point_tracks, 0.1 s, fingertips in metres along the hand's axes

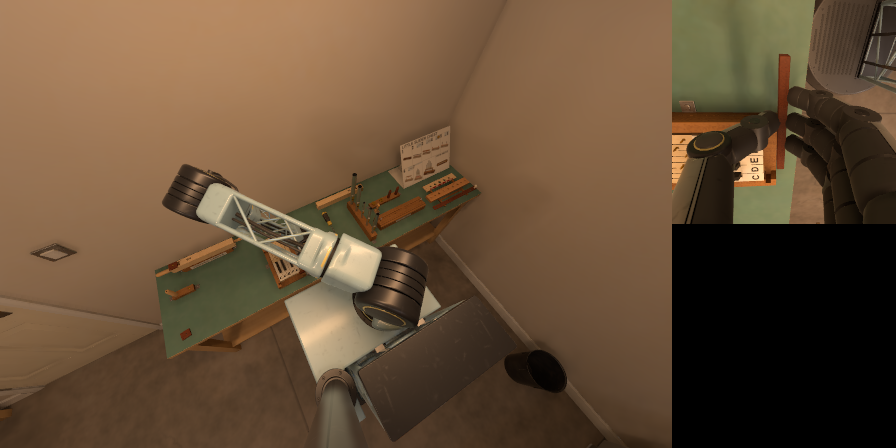R -127 218 1168, 4 57 82, 47 71 -52, 4, tips 0 -16 176, 30 11 178, 0 11 178, -30 12 178. Base. Camera 1229, 0 -51 -86
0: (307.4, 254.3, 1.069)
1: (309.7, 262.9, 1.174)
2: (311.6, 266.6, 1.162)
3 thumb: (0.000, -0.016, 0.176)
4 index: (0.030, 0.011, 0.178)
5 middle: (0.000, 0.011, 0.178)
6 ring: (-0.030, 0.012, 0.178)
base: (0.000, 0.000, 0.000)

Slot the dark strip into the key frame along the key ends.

0: (297.1, 258.1, 1.063)
1: (300.4, 266.9, 1.166)
2: (301.9, 270.0, 1.156)
3 thumb: (0.000, 0.004, 0.167)
4 index: (0.030, 0.001, 0.174)
5 middle: (0.000, -0.001, 0.173)
6 ring: (-0.030, 0.002, 0.174)
